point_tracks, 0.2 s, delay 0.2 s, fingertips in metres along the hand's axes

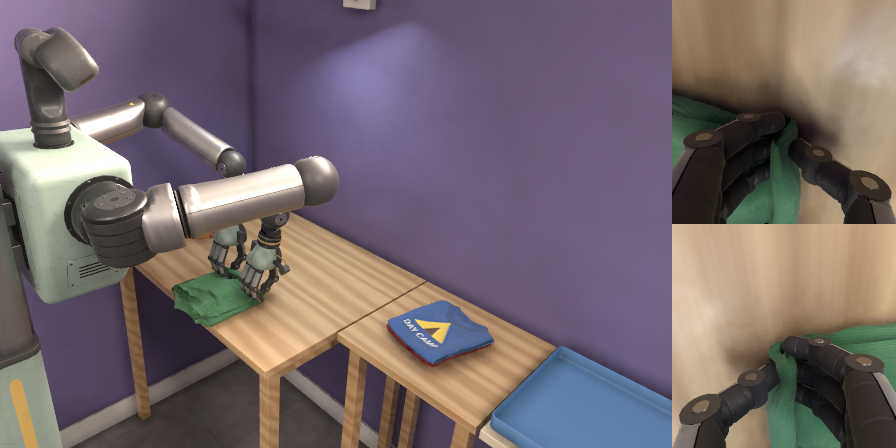R -208 184 1373, -23 91 36, -69 11 -72, 6, tips 0 -10 142, 23 9 144, 0 14 145, -23 11 145. L -308 134 1463, -14 95 27, 70 -10 70, 8, tips 0 12 142, 23 -9 144, 0 -14 145, -23 -11 145. Base. Camera 788, 6 -90 -43
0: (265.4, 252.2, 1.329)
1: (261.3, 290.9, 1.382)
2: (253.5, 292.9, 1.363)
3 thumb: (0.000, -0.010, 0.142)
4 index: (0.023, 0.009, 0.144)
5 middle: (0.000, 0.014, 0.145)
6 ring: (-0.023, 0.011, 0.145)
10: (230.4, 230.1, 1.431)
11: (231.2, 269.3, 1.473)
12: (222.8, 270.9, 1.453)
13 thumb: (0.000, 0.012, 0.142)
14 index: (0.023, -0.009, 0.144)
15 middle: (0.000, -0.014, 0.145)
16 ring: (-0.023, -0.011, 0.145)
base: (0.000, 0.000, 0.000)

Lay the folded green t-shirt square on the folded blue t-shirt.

0: (265.0, 251.0, 1.327)
1: (260.2, 290.1, 1.377)
2: (254.3, 291.6, 1.362)
3 thumb: (0.000, -0.003, 0.140)
4 index: (0.023, 0.007, 0.144)
5 middle: (0.000, 0.009, 0.145)
6 ring: (-0.023, 0.008, 0.144)
10: (230.3, 229.1, 1.430)
11: (229.9, 268.4, 1.470)
12: (223.9, 269.6, 1.456)
13 thumb: (0.000, 0.006, 0.140)
14 index: (0.023, -0.008, 0.144)
15 middle: (0.000, -0.009, 0.145)
16 ring: (-0.023, -0.009, 0.144)
